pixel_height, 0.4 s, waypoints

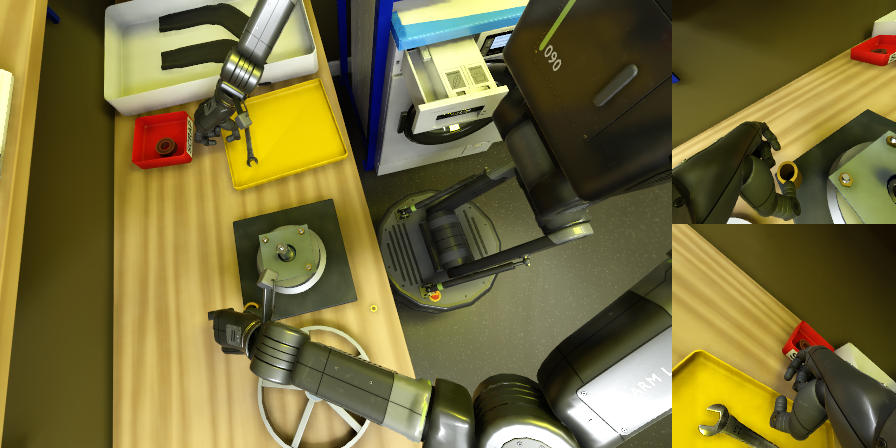R -333 678 449, -8 100 -2, -97 -8 -24, 13, tips 17 27 106, 18 67 108, 6 44 74, -10 40 66, -21 39 60. L -218 647 30, -4 95 30, 100 3 5, 30, tips 16 -16 107, 16 -79 108, 6 -43 74, -10 -40 66, -21 -39 59. Base. Camera 710, -5 95 31, 100 6 0

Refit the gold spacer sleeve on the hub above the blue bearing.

R257115119502476496500t500500500i500500500m500500500l500500500 L247308063500500500501t500500500i500500500m499500500r500500500l500500499
